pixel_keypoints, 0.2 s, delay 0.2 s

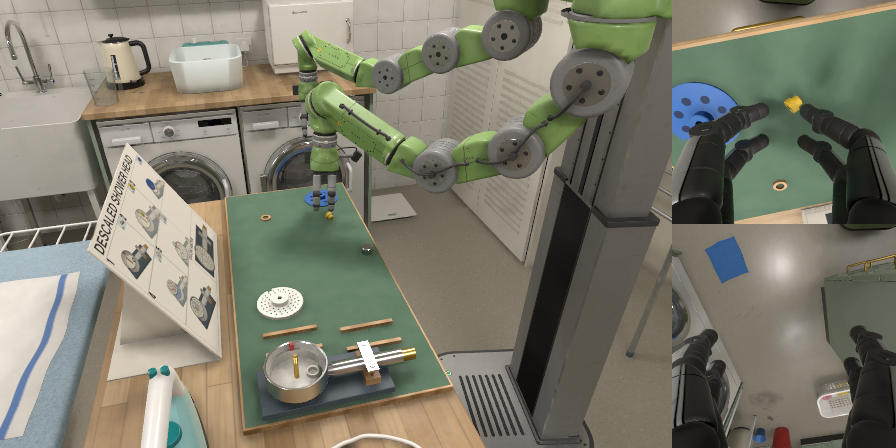R -83 -332 1621, 3 85 52, 3 52 -85, 126, tips 18 -74 147, 18 74 147, -18 74 147, -18 -74 147. L -31 -56 1230, -3 90 43, 3 43 -90, 29, tips 18 23 146, 18 -23 146, -18 -23 146, -18 23 147. Base. Camera 653, -2 -85 -53

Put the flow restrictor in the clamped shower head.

R472298500 L489399498496471504483459500i500500500m500500500r500501500 B500500500
